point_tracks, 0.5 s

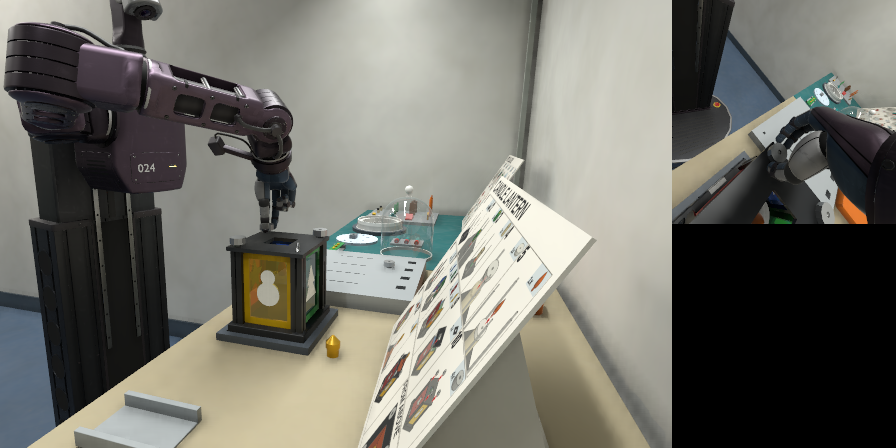R -121 0 750, -5 99 15, 3 -15 99, 27, tips 12 20 104, 20 59 105, 5 59 105, -8 34 55, -18 33 50. Base. Camera 287, 2 -98 -20
0: (268.6, 154.1, 0.732)
1: (264.1, 224.9, 0.727)
2: (269.1, 220.9, 0.773)
3: (0.012, 0.020, 0.104)
4: (0.020, 0.059, 0.105)
5: (0.005, 0.059, 0.105)
6: (-0.008, 0.034, 0.055)
7: (-0.018, 0.033, 0.050)
base: (0.000, 0.000, 0.000)

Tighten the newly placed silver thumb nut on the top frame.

0: (268.0, 154.2, 0.732)
1: (264.1, 224.6, 0.731)
2: (268.1, 221.5, 0.768)
3: (0.012, 0.024, 0.104)
4: (0.020, 0.054, 0.105)
5: (0.005, 0.054, 0.105)
7: (-0.018, 0.033, 0.049)
